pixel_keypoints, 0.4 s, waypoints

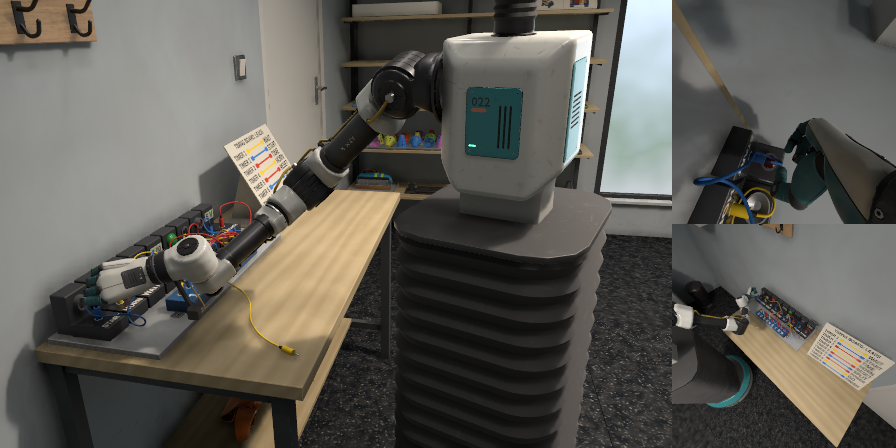R -478 146 1078, -75 25 61, -59 17 -79, 12, tips 17 28 107, 17 66 108, 6 44 74, -10 40 66, -21 39 59. Base. Camera 1307, -3 -94 -34

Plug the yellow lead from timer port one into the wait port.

R310566426300617430284625429t500500500i500500500m500500500r500500500l500500500 B500500500
